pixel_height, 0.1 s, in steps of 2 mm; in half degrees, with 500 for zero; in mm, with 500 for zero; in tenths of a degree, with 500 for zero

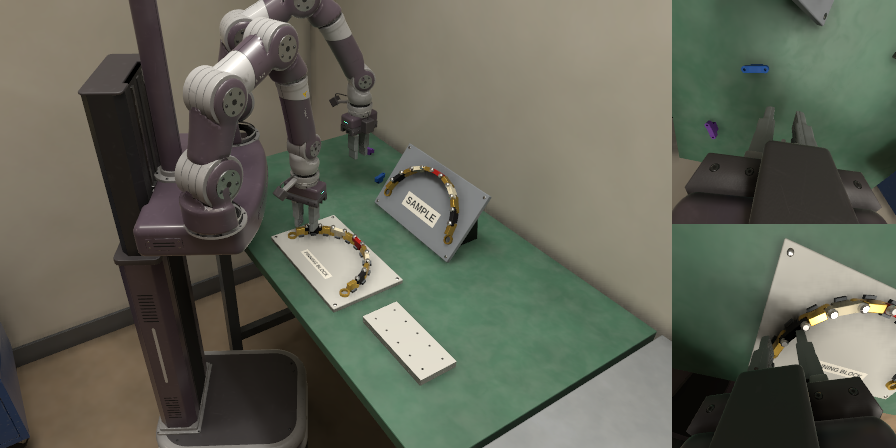R -71 857 1192, 0 100 -1, 88 0 -47, 33. L 68 798 1459, 0 100 0, -77 0 -64, 26. Base. Camera 1753, 0 59 81, 100 -1 0

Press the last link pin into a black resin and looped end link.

R306221450500500500500 L357151477
